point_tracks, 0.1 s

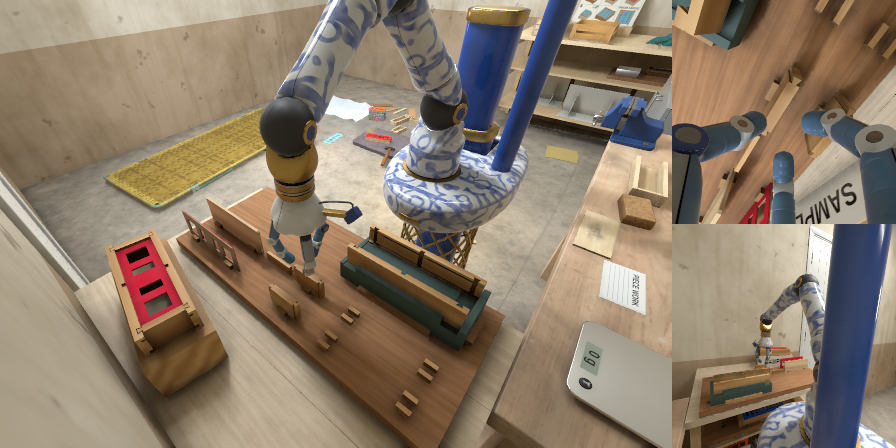R -59 63 581, 1 76 65, -65 50 -57, 33, tips 0 -24 147, 21 12 147, -22 12 147. Base. Camera 544, -1 -76 -65
0: (296.7, 205.6, 0.503)
1: (312.5, 249.7, 0.596)
2: (292.2, 265.8, 0.566)
3: (0.000, -0.024, 0.147)
4: (0.021, 0.012, 0.147)
5: (-0.022, 0.012, 0.147)
base: (0.000, 0.000, 0.000)

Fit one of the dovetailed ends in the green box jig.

0: (297.9, 209.7, 0.508)
1: (313.3, 252.7, 0.601)
2: (293.2, 268.8, 0.571)
